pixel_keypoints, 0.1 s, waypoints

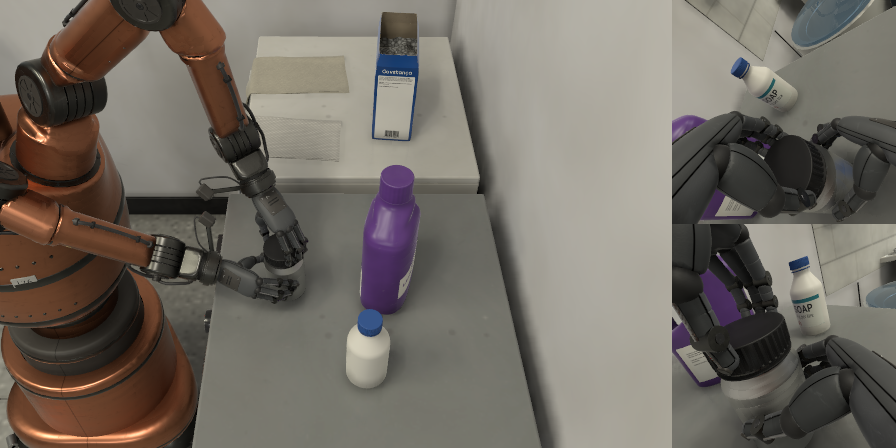R -105 87 1244, 75 -13 65, 58 60 -55, 70, tips 14 0 105, 16 84 106, 4 81 105, -11 79 103. L -108 43 1196, -1 68 73, -71 -52 47, 59, tips 9 -8 104, 18 -78 105, 3 -81 105, -11 -78 102. Camera 1033, 1 -68 -73

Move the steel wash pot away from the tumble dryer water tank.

R390584500429542503458592499t500490498i501510495m500512497r500510498 L436465500429520497452549503t498464490i499521499m502514500r501508500
